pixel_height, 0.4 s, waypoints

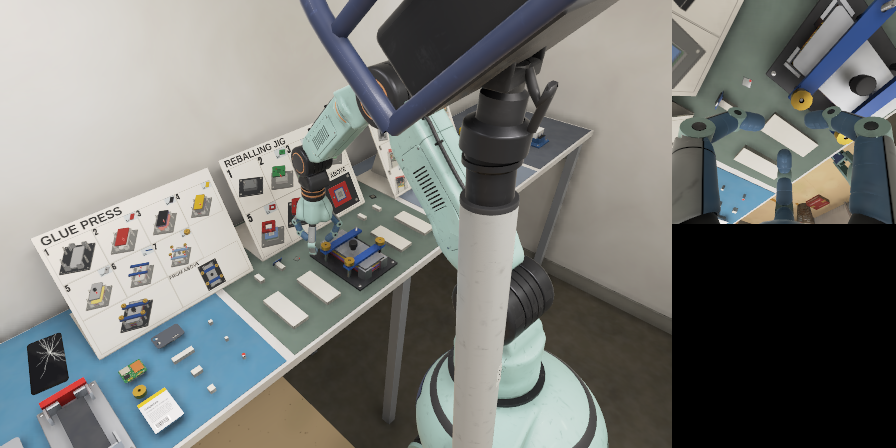R -63 747 926, 0 100 0, 81 0 -59, 50, tips 0 -32 136, 30 16 137, -28 17 137. Base. Camera 839, -1 59 80, 100 1 0

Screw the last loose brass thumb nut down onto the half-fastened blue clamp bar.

R282263092500442499507t500496502i503502501m496502501 B500500500
